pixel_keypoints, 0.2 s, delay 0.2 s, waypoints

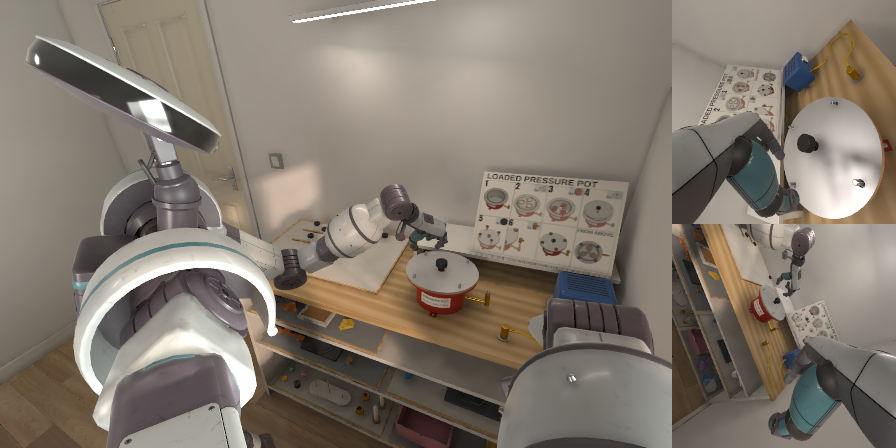R 385 248 534, 54 77 34, 11 -47 88, 34, tips 21 21 153, 21 96 155, 9 54 93. L 310 75 1129, 8 59 81, -100 8 5, 34, tips 22 -21 153, 22 -95 155, 8 -54 93. Base. Camera 1640, -10 -88 -46

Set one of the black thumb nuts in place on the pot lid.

R712653501745749500727705500t500500500i500500500m500500499 L567491572557523561572521562t500500500i500500500m500500500 B500500500
